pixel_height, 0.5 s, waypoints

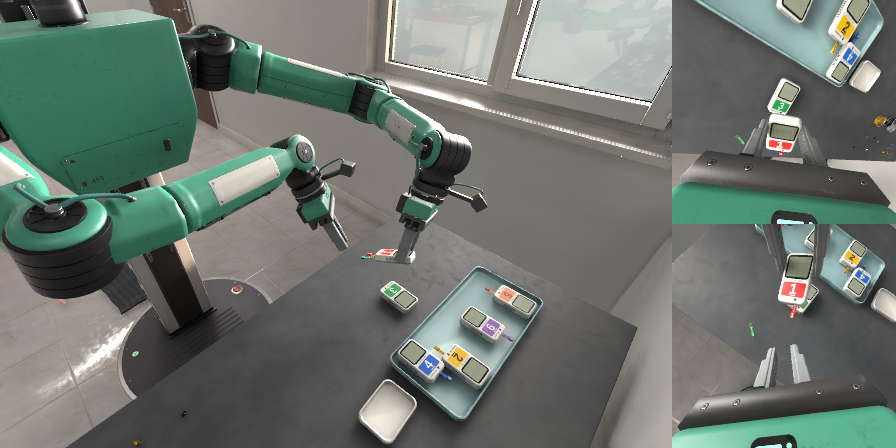R 2 491 549, 45 87 -20, -2 -21 -98, 20. L 130 483 503, -28 92 -27, -44 -37 -82, 44. Camera 589, -1 63 78, 100 2 0

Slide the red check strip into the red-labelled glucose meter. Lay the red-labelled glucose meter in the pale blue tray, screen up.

R355243050525482487500 L412260102488581447486
